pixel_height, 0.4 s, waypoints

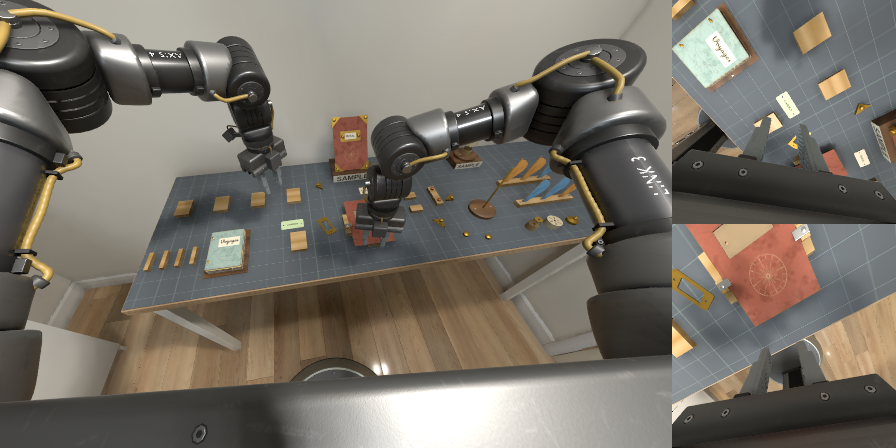R 104 504 339, 0 100 0, 99 0 -11, 36. L -177 424 473, 0 100 1, 57 -1 82, 36. Base. Camera 607, 0 79 62, 100 0 0

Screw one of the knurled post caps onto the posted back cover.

R374240102500500500500 L272183182500500500500 B527498423
